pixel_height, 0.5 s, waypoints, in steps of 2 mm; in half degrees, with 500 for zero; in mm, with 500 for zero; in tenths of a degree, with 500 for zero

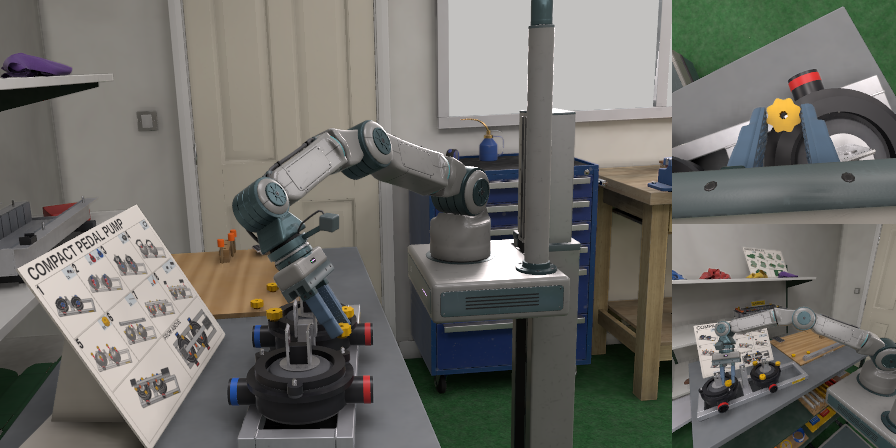R -14 398 1037, 50 85 -17, -31 -1 -95, 29. Base. Camera 1399, -1 22 98, 100 4 0

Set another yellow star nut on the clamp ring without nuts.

R337338490501499499472
